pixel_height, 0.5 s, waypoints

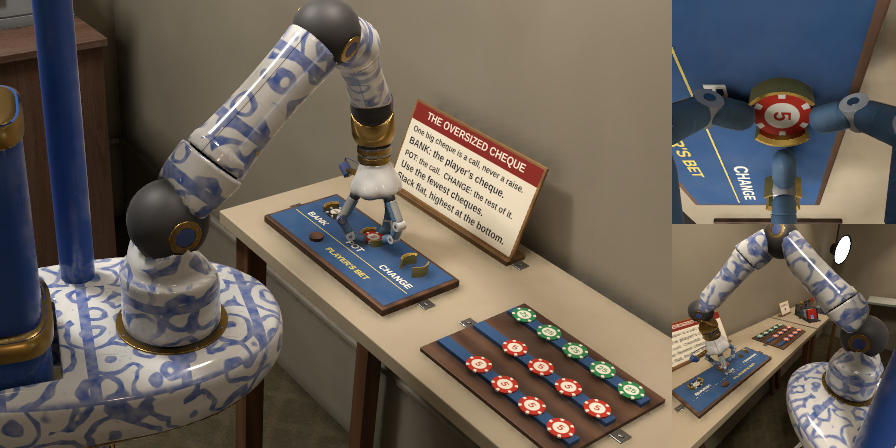R 126 898 1492, 11 98 -16, 99 -10 11, 37, tips 0 -30 133, 23 14 133, -20 12 131. Base. Camera 912, 3 50 86, 100 -5 0

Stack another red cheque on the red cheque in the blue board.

R378239014500500500510t500495501i506503501m493504502 B500500500
